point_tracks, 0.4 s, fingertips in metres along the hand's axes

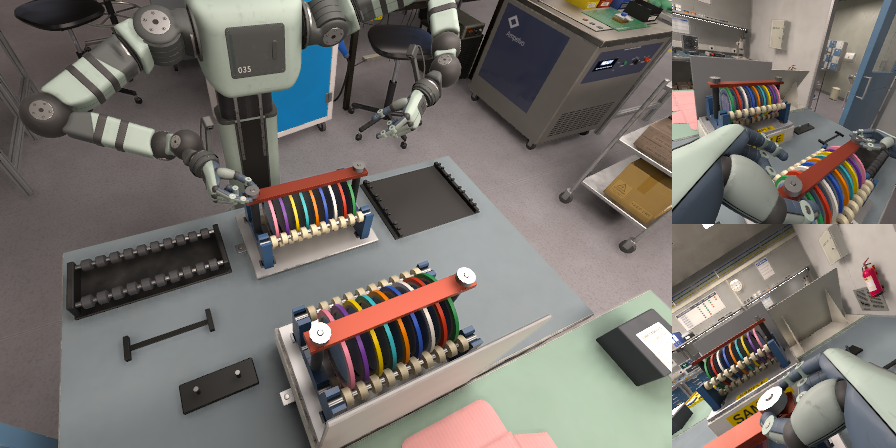R -182 -67 747, 96 26 7, -16 76 -63, 16, tips 11 21 102, 13 61 106, 6 38 53, -8 36 47. L 96 -220 794, -89 34 31, -8 -78 62, 34, tips 13 -8 104, 13 -71 105, 6 -36 62, -8 -33 55. Base. Camera 734, 9 -63 -77
0: (192.6, 175.9, 0.738)
1: (251.5, 185.2, 0.758)
2: (246.3, 197.2, 0.736)
3 thumb: (0.011, 0.021, 0.102)
4 index: (0.013, 0.061, 0.106)
5 middle: (0.006, 0.038, 0.053)
6 ring: (-0.008, 0.036, 0.047)
10: (429.4, 101.0, 0.757)
11: (375.8, 117.8, 0.811)
12: (379.6, 132.4, 0.778)
13 thumb: (0.013, -0.008, 0.104)
14 index: (0.013, -0.071, 0.105)
15 middle: (0.006, -0.036, 0.062)
16 ring: (-0.008, -0.033, 0.055)
base: (0.000, 0.000, 0.000)

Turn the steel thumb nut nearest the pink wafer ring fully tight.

0: (189.8, 199.2, 0.696)
1: (248.0, 184.2, 0.757)
2: (253.5, 200.3, 0.730)
3 thumb: (0.013, 0.010, 0.104)
4 index: (0.013, 0.066, 0.105)
5 middle: (0.005, 0.037, 0.060)
6 ring: (-0.008, 0.034, 0.054)
10: (429.7, 101.4, 0.757)
11: (375.9, 118.1, 0.811)
12: (379.8, 132.8, 0.778)
13 thumb: (0.013, -0.007, 0.104)
16 ring: (-0.008, -0.034, 0.055)
